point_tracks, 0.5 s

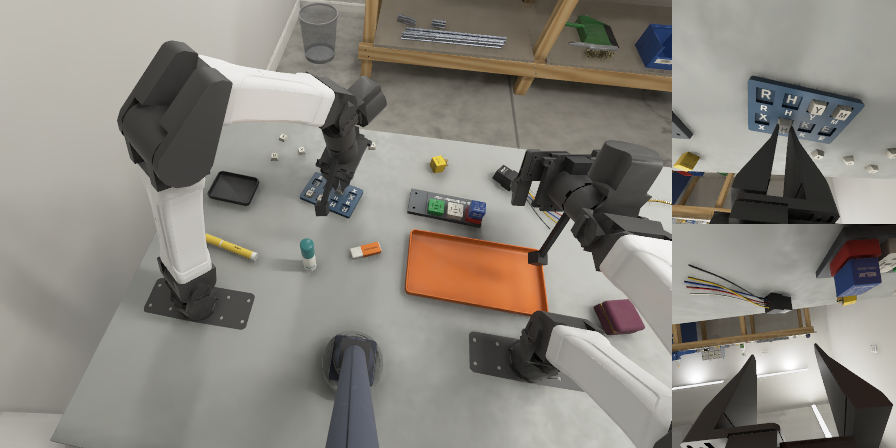R 378 -71 647, 7 -53 85, -100 -2 7, 75. L 8 -81 748, 13 26 96, -90 -37 22, 14. Camera 629, 0 -51 -86
0: (565.4, 218.1, 0.545)
1: (559.6, 186.0, 0.644)
2: (507.8, 185.3, 0.650)
10: (331.1, 163.0, 0.633)
11: (331.6, 183.8, 0.752)
12: (345.6, 189.0, 0.744)

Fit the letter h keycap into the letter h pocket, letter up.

0: (565.4, 218.1, 0.545)
1: (559.6, 185.9, 0.644)
2: (507.8, 185.3, 0.650)
10: (322.2, 154.5, 0.618)
11: (329.4, 184.1, 0.731)
12: (343.1, 187.8, 0.720)
